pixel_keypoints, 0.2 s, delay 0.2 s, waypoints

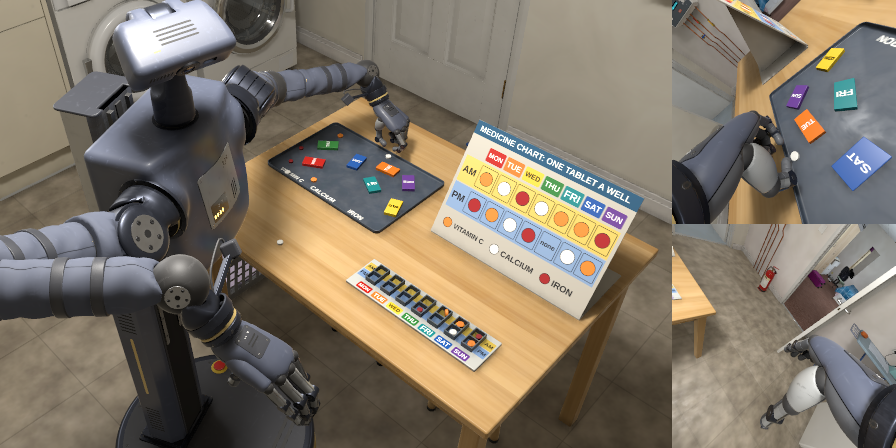R -88 232 1007, 0 74 67, 95 22 -24, 96, tips 15 -12 123, 21 106 124, 4 106 125, -13 107 122, -28 104 102. L 151 -210 2033, 1 74 67, -75 -44 49, 12, tips 18 -28 107, 17 -66 108, 7 -44 74, -10 -40 66, -21 -39 59. Base. Camera 1236, 0 -74 -67

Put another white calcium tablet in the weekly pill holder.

R431665500 L553347510549398509555402511t500500500i500500500m500500499r500500500l501500499 B500500500
